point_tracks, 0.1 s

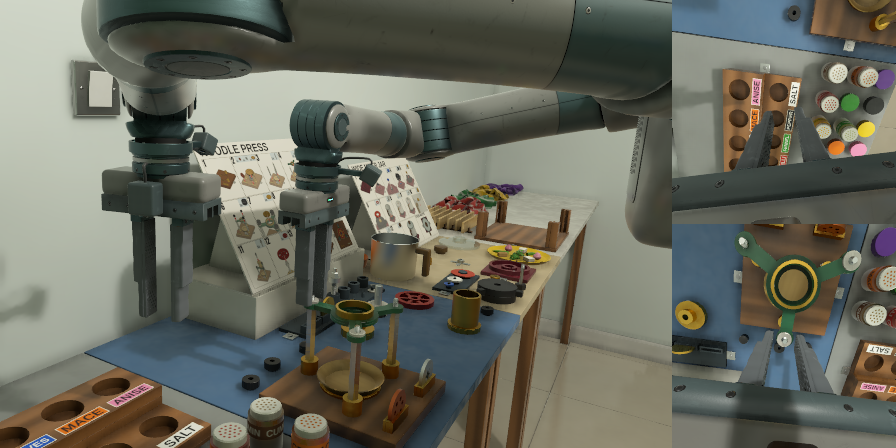R -38 109 861, -5 97 22, -49 17 -85, 32. L -210 101 676, -5 97 22, 97 10 -22, 32. Base. Camera 449, 5 -97 -22
0: (314.0, 217.8, 0.835)
1: (319.1, 288.7, 0.883)
2: (301.3, 297.9, 0.839)
10: (161.4, 209.8, 0.650)
11: (182.3, 309.1, 0.670)
12: (144.1, 303.4, 0.682)
base: (0.000, 0.000, 0.000)

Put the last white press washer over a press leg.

0: (314.4, 211.9, 0.833)
1: (319.5, 283.2, 0.882)
2: (301.7, 292.1, 0.838)
10: (161.5, 209.7, 0.650)
11: (182.3, 308.9, 0.670)
12: (144.2, 303.3, 0.682)
